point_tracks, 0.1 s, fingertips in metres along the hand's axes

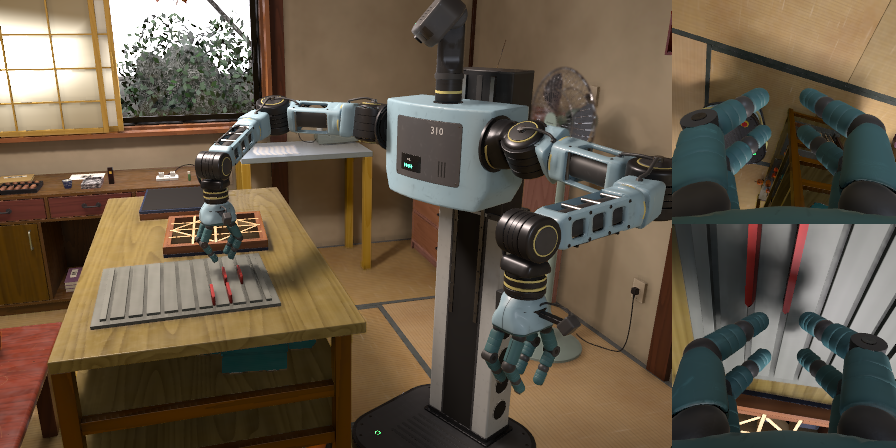R -285 71 1472, 1 95 32, -89 16 -43, 24, tips 19 -20 131, 19 20 131, -19 20 131, -19 -20 131. L 277 228 899, 3 96 27, -86 17 -49, 24, tips 19 20 131, 19 -20 131, -19 -20 130, -19 21 131. Base. Camera 587, 0 -95 -31
0: (216.0, 205.4, 1.433)
1: (228.3, 250.3, 1.481)
2: (210.9, 253.5, 1.462)
3 thumb: (0.019, -0.020, 0.131)
4 index: (0.019, 0.020, 0.131)
5 middle: (-0.019, 0.020, 0.131)
6 ring: (-0.019, -0.020, 0.131)
10: (522.9, 300.2, 0.867)
11: (508.2, 378.2, 0.889)
12: (528.9, 369.7, 0.910)
13 thumb: (0.019, 0.020, 0.131)
14 index: (0.019, -0.020, 0.131)
15 middle: (-0.019, -0.020, 0.130)
16 ring: (-0.019, 0.021, 0.131)
base: (0.000, 0.000, 0.000)

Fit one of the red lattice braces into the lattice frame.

0: (219.5, 213.4, 1.397)
1: (231.9, 260.0, 1.441)
2: (213.4, 262.2, 1.427)
3 thumb: (0.019, -0.021, 0.131)
4 index: (0.019, 0.021, 0.131)
6 ring: (-0.019, -0.021, 0.131)
10: (523.0, 300.3, 0.866)
11: (508.1, 378.3, 0.888)
12: (529.0, 369.7, 0.910)
13 thumb: (0.019, 0.021, 0.131)
14 index: (0.019, -0.021, 0.131)
base: (0.000, 0.000, 0.001)
